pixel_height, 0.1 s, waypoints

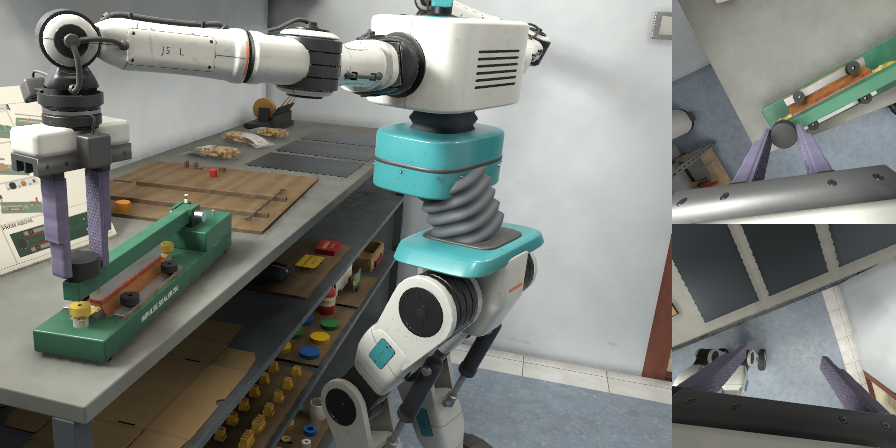R 238 230 1913, 0 100 0, 73 0 68, 128. L -291 309 775, 0 100 0, 53 0 85, 43. Base. Camera 428, 2 30 95, 100 -5 0

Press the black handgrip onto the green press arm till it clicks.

R416097197 L081266111500502500490 B500500500
